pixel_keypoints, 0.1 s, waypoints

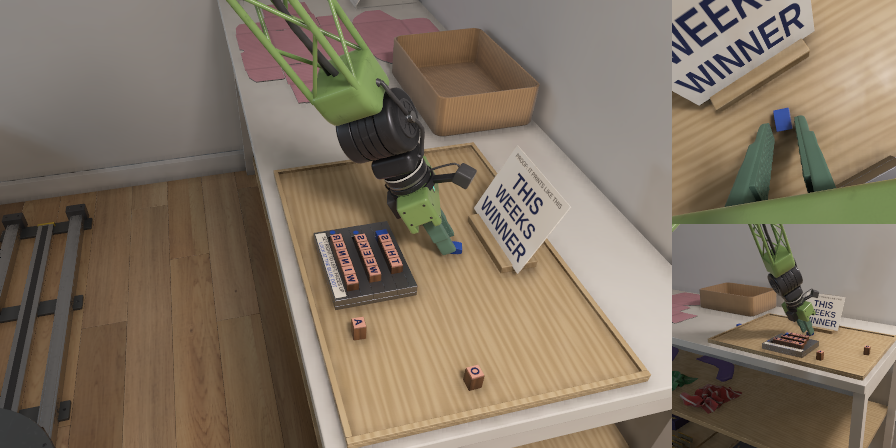R 178 32 927, 50 68 53, -8 65 -76, 25. Camera 651, -1 -76 -65

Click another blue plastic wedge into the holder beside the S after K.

R578455507610526500611545513
